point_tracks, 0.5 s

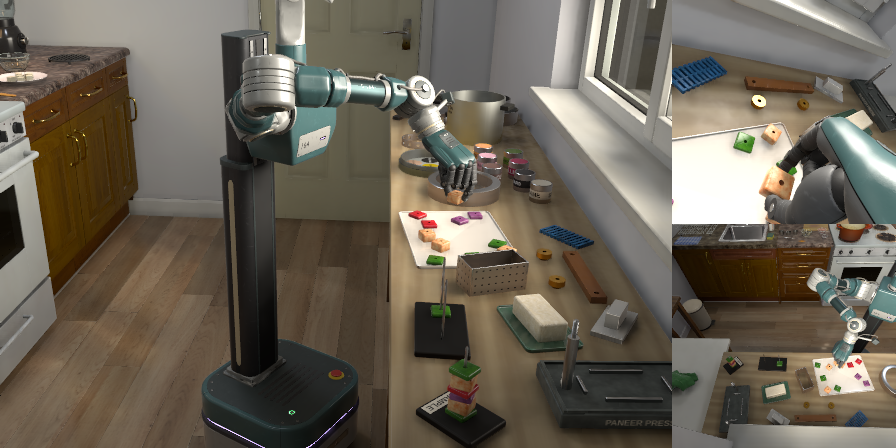R 255 -66 1529, 5 89 46, 73 28 -62, 13, tips 15 28 124, 15 67 126, 6 45 62, -10 42 56, -22 41 51. Base. Camera 1500, 1 -92 -38
0: (457.1, 138.4, 1.474)
1: (449.2, 189.8, 1.539)
2: (462.3, 193.8, 1.519)
3: (0.015, 0.028, 0.124)
4: (0.015, 0.067, 0.126)
5: (0.006, 0.045, 0.062)
6: (-0.010, 0.042, 0.056)
7: (-0.022, 0.041, 0.051)
base: (0.000, 0.000, 0.000)

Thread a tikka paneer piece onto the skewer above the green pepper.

0: (451.2, 144.1, 1.343)
1: (449.0, 201.4, 1.403)
2: (454.9, 204.8, 1.386)
3: (0.016, 0.038, 0.121)
4: (0.016, 0.057, 0.123)
6: (-0.010, 0.043, 0.056)
7: (-0.021, 0.041, 0.052)
